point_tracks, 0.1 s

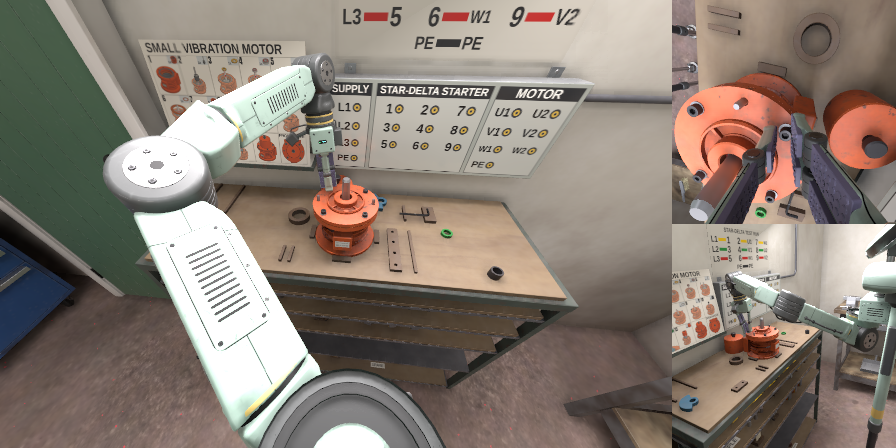R -21 -111 606, 11 81 58, -9 -57 82, 14. Base. Head 9 43. Camera 495, 0 -73 -68
0: (321.0, 136.3, 0.537)
1: (327.7, 184.8, 0.592)
2: (327.0, 179.5, 0.620)
base: (0.000, 0.000, 0.000)
head: (0.153, 0.754)

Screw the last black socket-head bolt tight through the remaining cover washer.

0: (321.1, 136.2, 0.537)
1: (325.3, 184.4, 0.596)
2: (329.3, 179.9, 0.617)
